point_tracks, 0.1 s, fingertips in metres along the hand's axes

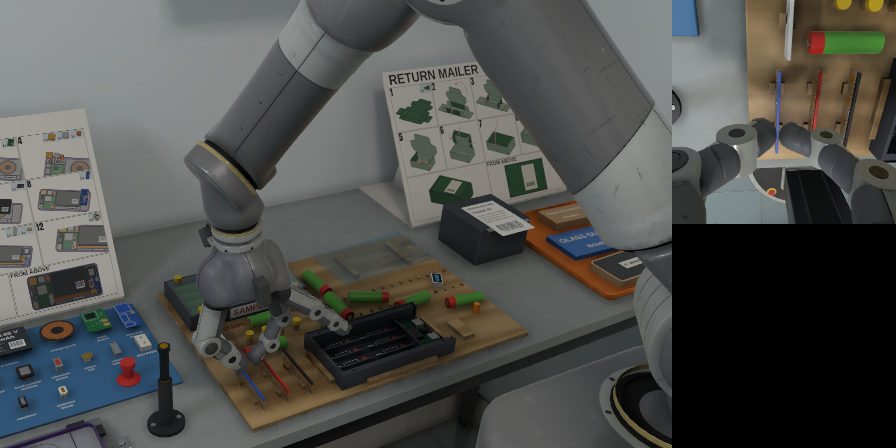R -112 170 1045, 3 85 53, 85 -29 43, 1, tips 0 -18 173, 30 120 161, 0 6 174, -30 123 158. Camera 720, 7 -88 -47
0: (241.6, 278.2, 0.982)
1: (242.3, 355.5, 1.041)
2: (256.8, 349.7, 1.050)
3 thumb: (0.000, -0.018, 0.173)
4 index: (0.030, 0.120, 0.161)
5 middle: (0.000, 0.006, 0.174)
6 ring: (-0.030, 0.123, 0.158)

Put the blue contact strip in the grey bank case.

0: (242.0, 282.6, 0.985)
1: (240.9, 360.3, 1.042)
2: (259.0, 352.9, 1.054)
3 thumb: (0.000, -0.018, 0.174)
4 index: (0.030, 0.124, 0.157)
5 middle: (0.000, 0.007, 0.175)
6 ring: (-0.030, 0.123, 0.159)
